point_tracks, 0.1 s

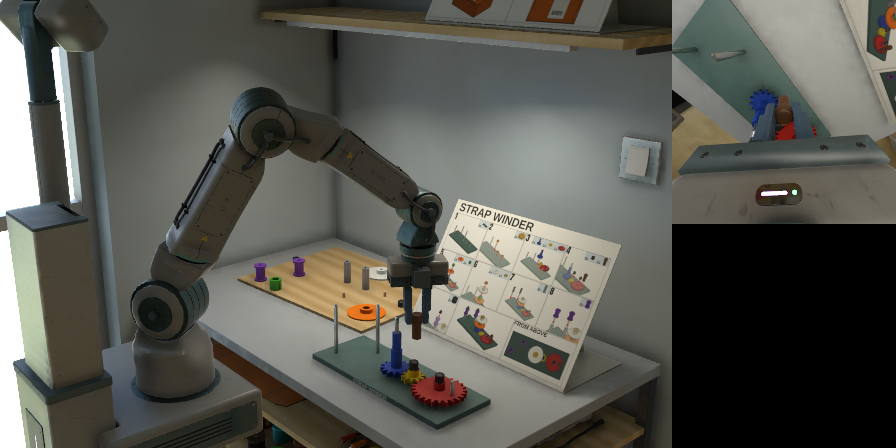R 157 181 1643, 1 95 30, 99 -4 10, 22. Base. Camera 793, -1 -95 -30
0: (416.8, 257.8, 1.607)
1: (405.0, 316.4, 1.641)
2: (426.3, 315.2, 1.645)
base: (0.000, 0.000, 0.000)

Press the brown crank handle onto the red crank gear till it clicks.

0: (433.5, 268.1, 1.548)
1: (426.4, 328.5, 1.583)
2: (436.7, 327.8, 1.586)
